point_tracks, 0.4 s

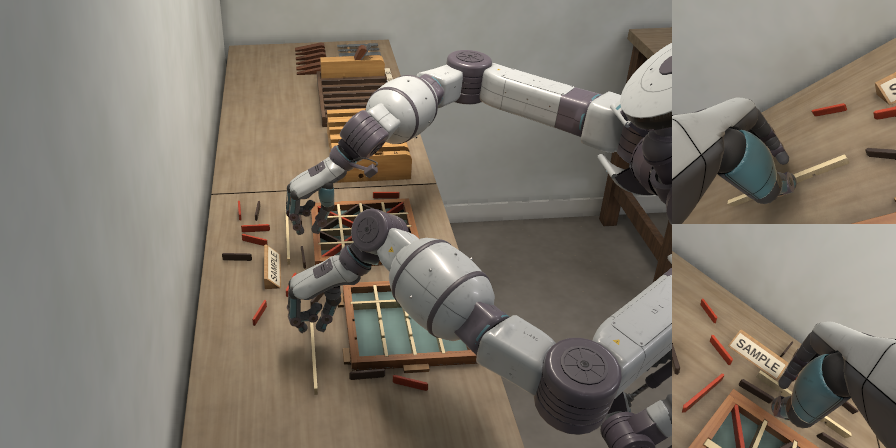R -64 5 1858, -7 85 53, -98 3 -18, 5, tips 22 40 153, 24 76 155, 9 54 93. L -47 199 1605, -5 84 54, 98 -7 20, 5, tips 22 -40 153, 24 -76 155, 9 -54 93. Base. Camera 1109, -2 -83 -55
0: (310.1, 179.8, 1.795)
1: (312.4, 225.2, 1.860)
2: (301.7, 225.5, 1.856)
3: (0.022, 0.040, 0.153)
4: (0.024, 0.076, 0.155)
5: (0.009, 0.054, 0.093)
10: (313.4, 274.8, 1.540)
11: (317.3, 322.6, 1.608)
12: (305.1, 323.8, 1.603)
13: (0.022, -0.040, 0.153)
14: (0.024, -0.076, 0.155)
15: (0.009, -0.054, 0.093)
base: (0.000, 0.000, 0.000)

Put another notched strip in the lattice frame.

0: (292.3, 179.8, 1.833)
1: (295.2, 224.5, 1.898)
2: (284.6, 223.4, 1.899)
3: (0.022, 0.039, 0.153)
4: (0.024, 0.077, 0.155)
10: (313.3, 274.8, 1.540)
11: (317.2, 322.6, 1.608)
12: (304.9, 323.8, 1.603)
13: (0.021, -0.040, 0.153)
14: (0.023, -0.077, 0.155)
15: (0.009, -0.054, 0.092)
